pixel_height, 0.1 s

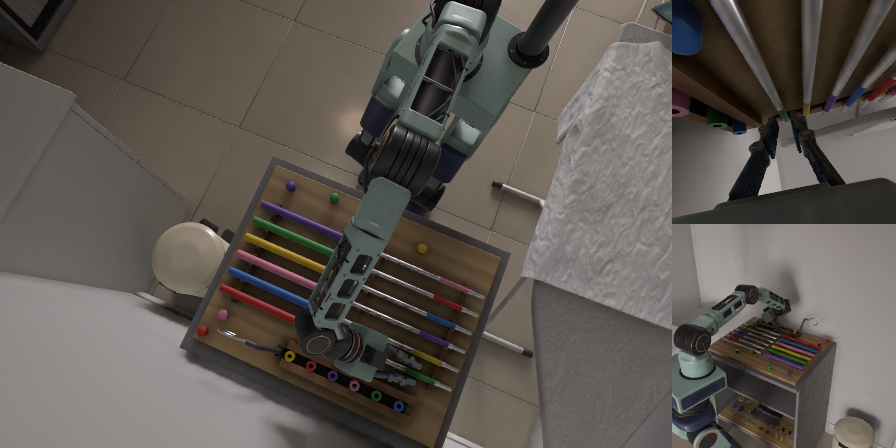R 149 1040 -90, 70 64 -31, 40 0 92, 23. Base. Camera 1100, -1 97 22, 100 1 0

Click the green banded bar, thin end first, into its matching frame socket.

R407370046500500500500 B500500500
